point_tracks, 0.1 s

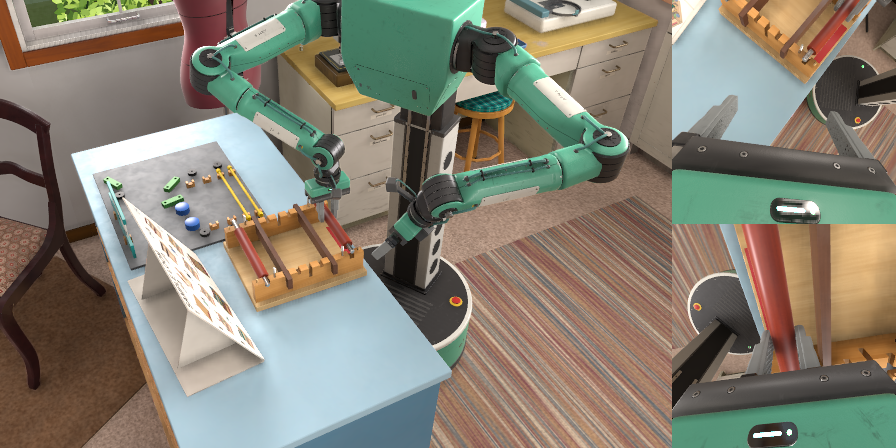R -23 -24 1823, -1 75 66, -91 27 -32, 27. L 128 35 1546, -43 45 78, 57 -54 62, 110. Base. Camera 1267, 0 -76 -65
0: (326.4, 178.9, 1.744)
1: (334.4, 211.9, 1.831)
2: (318.6, 216.6, 1.816)
10: (418.4, 214.2, 1.452)
11: (405.2, 222.9, 1.587)
12: (375.6, 254.0, 1.506)
base: (0.000, 0.000, 0.000)

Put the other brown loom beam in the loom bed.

0: (326.6, 180.4, 1.749)
1: (330.1, 214.6, 1.831)
2: (323.3, 216.6, 1.824)
10: (418.3, 214.2, 1.452)
11: (405.1, 222.9, 1.587)
12: (375.6, 254.0, 1.506)
